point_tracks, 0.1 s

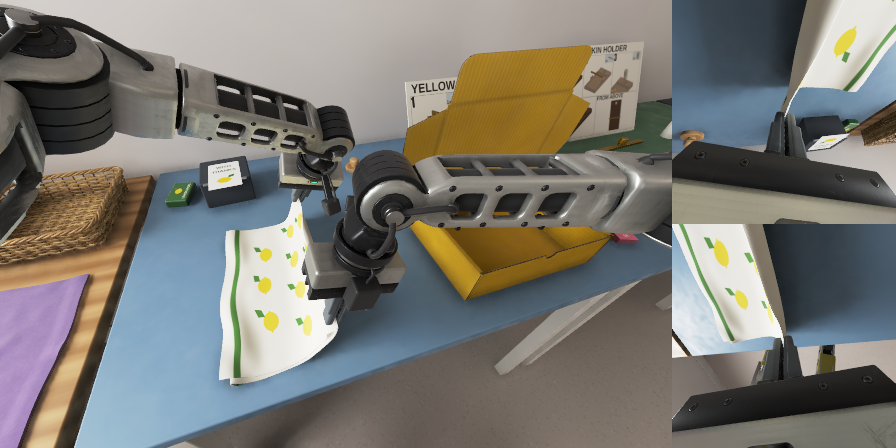R -3 127 377, -24 76 60, 93 1 36, 3. L -81 -60 572, -35 34 87, -93 -1 -37, 2. Base. Head 3 43. Camera 437, 0 -73 -68
0: (357.8, 254.4, 0.305)
1: (325.1, 313.7, 0.373)
2: (340.0, 312.0, 0.381)
10: (312.8, 165.1, 0.468)
11: (291.9, 194.6, 0.568)
12: (302.1, 195.2, 0.576)
base: (0.000, 0.000, 0.000)
head: (0.050, 0.750)

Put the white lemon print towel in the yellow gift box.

0: (382.3, 264.3, 0.332)
1: (344.7, 318.0, 0.398)
2: (358.8, 316.5, 0.407)
10: (331.0, 176.8, 0.494)
11: (306.2, 202.7, 0.592)
12: (316.2, 203.5, 0.602)
head: (0.048, 0.750)
